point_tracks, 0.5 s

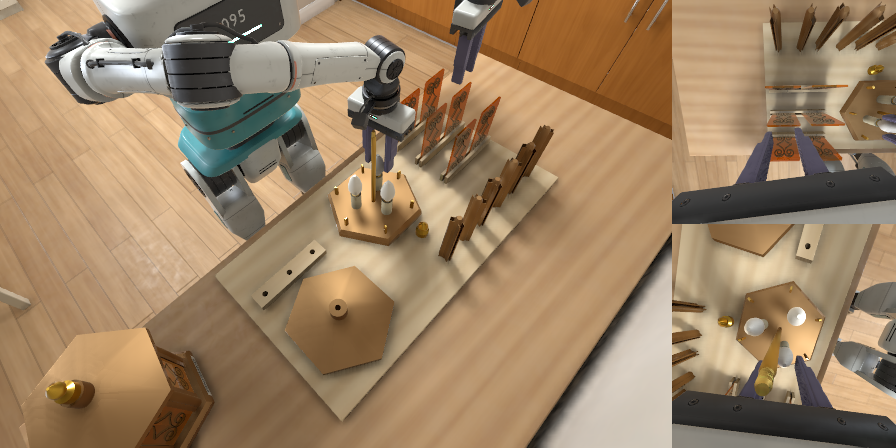R 98 -144 846, 8 51 86, -78 -50 37, 41. L 290 -349 848, 8 51 86, -62 70 -36, 40. Base. Camera 781, -8 -51 -85
0: (379.3, 120.5, 0.743)
1: (389.4, 165.7, 0.835)
2: (367.3, 154.1, 0.857)
10: (474.8, 18.8, 0.746)
11: (455.6, 77.8, 0.837)
12: (468.6, 63.2, 0.859)
base: (0.000, 0.000, 0.000)

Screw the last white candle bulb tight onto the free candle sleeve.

0: (376.8, 120.1, 0.744)
1: (388.5, 156.0, 0.849)
2: (363.4, 163.3, 0.844)
10: (474.8, 18.9, 0.746)
11: (455.6, 77.8, 0.838)
12: (468.6, 63.3, 0.859)
